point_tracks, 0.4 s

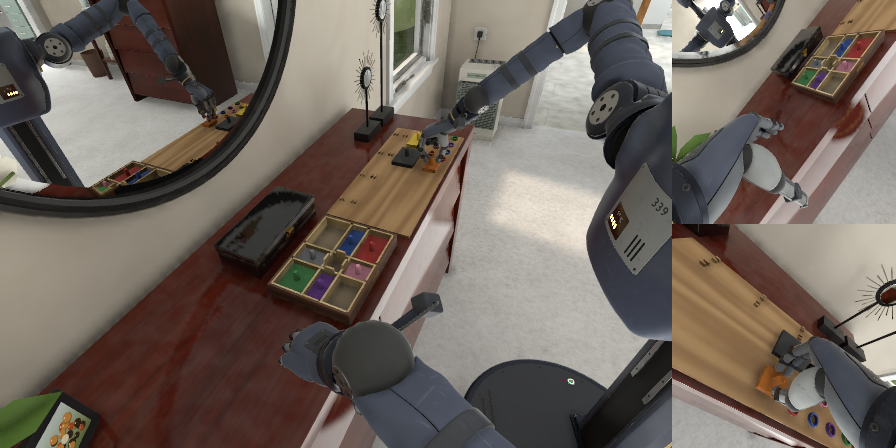R 302 -209 1174, 8 75 65, -87 -26 41, 21, tips 15 29 125, 24 65 125, 6 65 125, -10 40 66, -21 39 60. L -6 216 533, 8 76 65, 64 46 -62, 96, tips 15 12 123, 21 -106 124, 4 -106 125, -13 -107 122, -28 -104 102. Base. Camera 1461, -9 -75 -65
0: (434.7, 121.0, 1.096)
1: (437.7, 157.8, 1.166)
2: (424.9, 155.4, 1.182)
3: (0.015, 0.029, 0.125)
4: (0.024, 0.065, 0.125)
5: (0.006, 0.065, 0.125)
6: (-0.010, 0.040, 0.066)
7: (-0.021, 0.039, 0.060)
10: (322.1, 326.1, 0.455)
11: (358.7, 405.5, 0.498)
12: (307.0, 347.6, 0.569)
13: (0.015, 0.012, 0.123)
14: (0.021, -0.106, 0.124)
15: (0.004, -0.106, 0.125)
16: (-0.013, -0.107, 0.122)
17: (-0.028, -0.104, 0.102)
base: (0.000, 0.000, 0.000)

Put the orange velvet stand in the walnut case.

0: (434.9, 121.2, 1.096)
1: (436.0, 157.6, 1.168)
2: (426.9, 155.9, 1.180)
3: (0.015, 0.035, 0.125)
4: (0.023, 0.060, 0.125)
5: (0.006, 0.059, 0.125)
